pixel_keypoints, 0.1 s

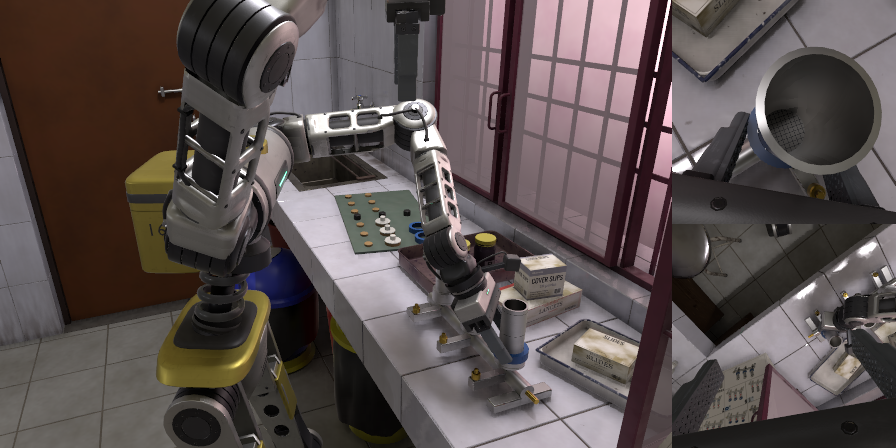R 85 -176 675, 4 92 40, 6 -40 91, 110. L 302 215 964, 54 83 11, -40 38 -83, 58. Base. Camera 1506, -4 -92 -40

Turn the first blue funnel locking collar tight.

R569136500 L633600494668696502670663496 B500500500
